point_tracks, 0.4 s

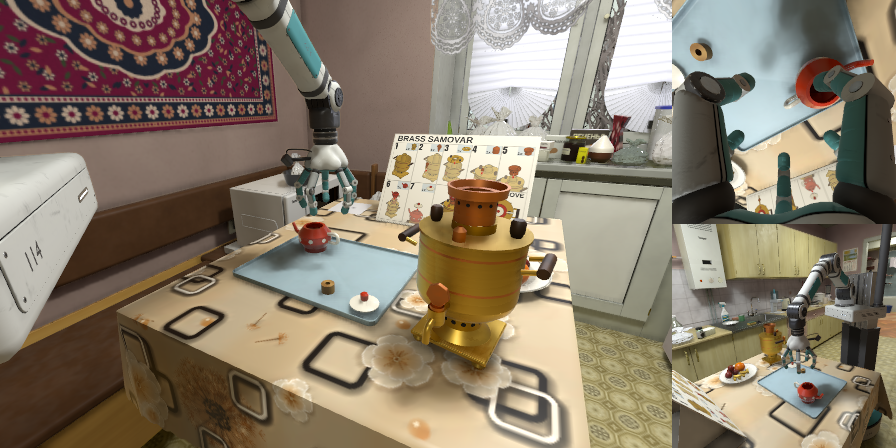R -22 -52 803, 2 94 34, 51 -30 81, 108, tips 0 -62 146, 59 -19 146, 36 51 146, -36 50 146, -59 -19 146. Base. Camera 1135, -3 -94 -35
0: (325.0, 155.0, 0.763)
1: (312.4, 209.3, 0.751)
2: (338.9, 196.8, 0.855)
3: (0.000, -0.062, 0.146)
4: (0.059, -0.019, 0.146)
5: (0.036, 0.051, 0.146)
6: (-0.036, 0.050, 0.146)
7: (-0.059, -0.019, 0.146)
base: (0.000, 0.000, 0.000)

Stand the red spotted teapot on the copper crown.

0: (311.7, 169.6, 0.827)
1: (299.6, 219.8, 0.817)
2: (326.3, 206.8, 0.919)
4: (0.060, -0.019, 0.146)
5: (0.036, 0.050, 0.146)
